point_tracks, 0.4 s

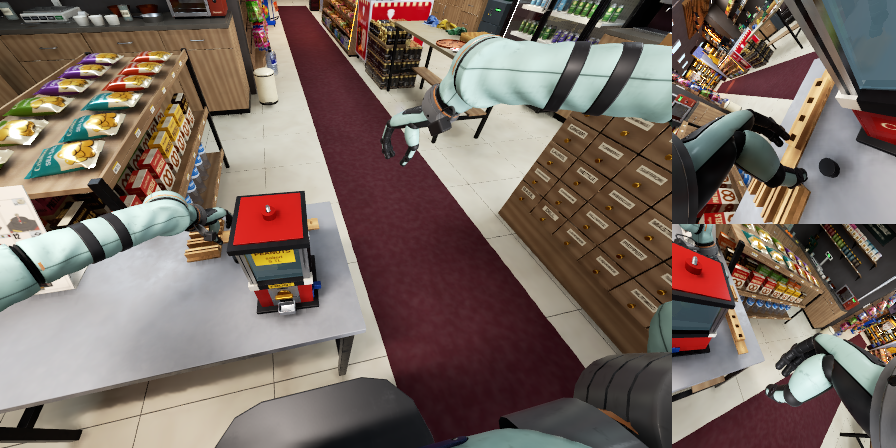R 124 -138 506, -1 66 75, -66 -57 49, 22, tips 13 22 104, 18 57 105, 4 57 105. L -309 27 690, -1 66 75, -23 73 -64, 44, tips 13 -11 104, 18 -67 105, 3 -68 105. Base. Head -12 45. Camera 672, 1 -66 -75
0: (409.4, 94.5, 0.416)
1: (403.7, 160.6, 0.496)
2: (387.6, 151.6, 0.516)
3: (0.013, 0.022, 0.104)
4: (0.018, 0.057, 0.105)
5: (0.004, 0.057, 0.105)
10: (208.6, 201.4, 0.600)
11: (218.5, 241.4, 0.670)
12: (230.3, 224.1, 0.711)
13: (0.013, -0.011, 0.104)
14: (0.018, -0.067, 0.105)
15: (0.003, -0.068, 0.105)
base: (0.000, 0.000, 0.000)
head: (-0.208, 0.787)

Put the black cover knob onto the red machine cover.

0: (409.4, 94.6, 0.416)
1: (403.8, 160.7, 0.496)
2: (387.6, 151.7, 0.517)
10: (218.3, 218.9, 0.647)
11: (226.9, 254.5, 0.717)
12: (237.2, 237.3, 0.758)
15: (0.004, -0.068, 0.105)
head: (-0.206, 0.787)
